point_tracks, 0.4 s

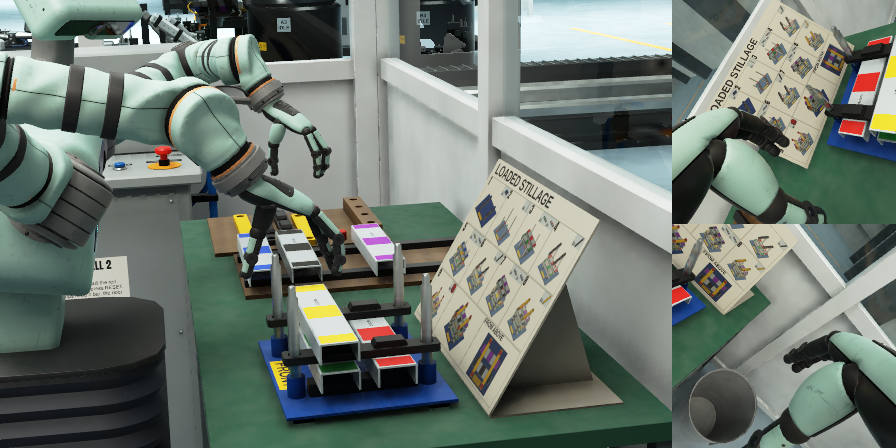R -51 48 1257, 2 97 26, 99 -7 16, 81, tips 13 -10 103, 18 89 104, 3 90 105. L -64 -88 1814, 4 96 26, -94 -6 34, 63, tips 13 -1 105, 18 -77 106, 3 -77 105. Base. Camera 648, -3 -97 -26
0: (286.0, 161.5, 1.226)
1: (245.1, 269.2, 1.249)
2: (333.8, 262.8, 1.265)
3: (0.013, -0.010, 0.103)
4: (0.018, 0.089, 0.104)
5: (0.003, 0.090, 0.105)
10: (292.0, 95.3, 1.783)
11: (271.9, 167.8, 1.828)
12: (319.3, 169.8, 1.800)
13: (0.013, -0.001, 0.105)
14: (0.018, -0.077, 0.106)
15: (0.003, -0.077, 0.105)
base: (0.000, 0.000, 0.000)

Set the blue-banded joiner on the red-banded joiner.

0: (285.0, 161.4, 1.225)
1: (244.4, 269.2, 1.249)
2: (333.1, 262.6, 1.264)
10: (287.9, 99.6, 1.820)
11: (265.4, 168.5, 1.870)
12: (311.4, 173.4, 1.842)
14: (0.018, -0.077, 0.105)
